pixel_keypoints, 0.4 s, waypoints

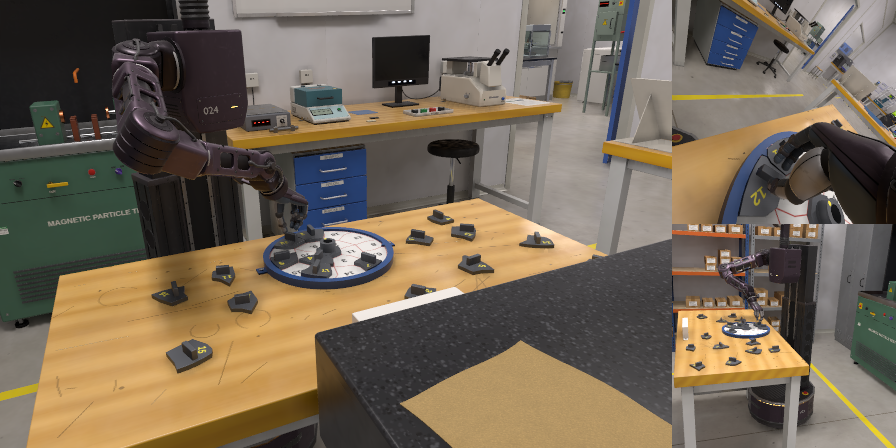R -111 6 1201, 0 92 39, 66 -30 69, 17, tips 13 25 104, 20 55 106, 6 54 105, -8 34 55, -18 32 49. Base. Camera 497, -3 -93 -36

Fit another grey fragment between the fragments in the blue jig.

R395446402391528405410520406t500496500i499504500m500504500r500500500l500501501 B500500500
